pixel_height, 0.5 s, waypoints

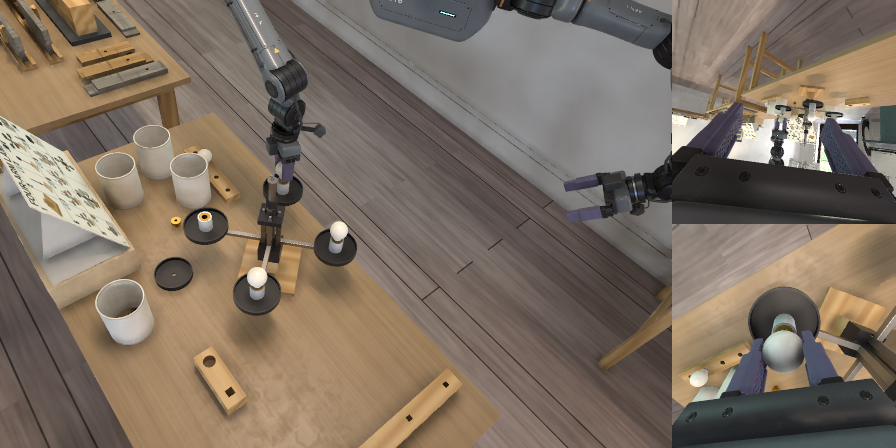R -27 916 914, 0 100 1, 40 1 -92, 43. L 679 796 777, -76 62 20, -26 0 -97, 94. Base. Camera 1145, 10 77 63, 99 -12 0

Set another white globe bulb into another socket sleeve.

R283170225500504501490 L570199350500500500501 B500500500
